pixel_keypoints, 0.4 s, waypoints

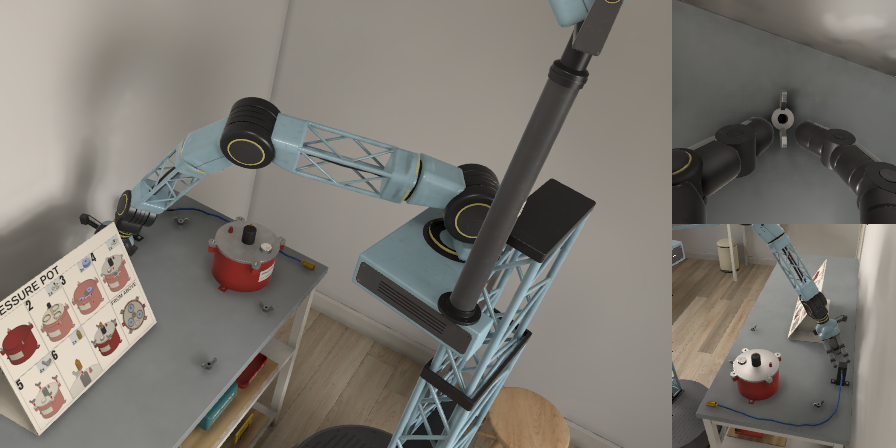R -669 111 1882, -61 54 58, 20 -60 77, 15, tips 0 -20 176, 30 124 157, 0 18 179, -30 125 157. Camera 1355, 23 -78 -58

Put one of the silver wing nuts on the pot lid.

R279524500257566497264551501t500500500i500500500m500500499r500499500
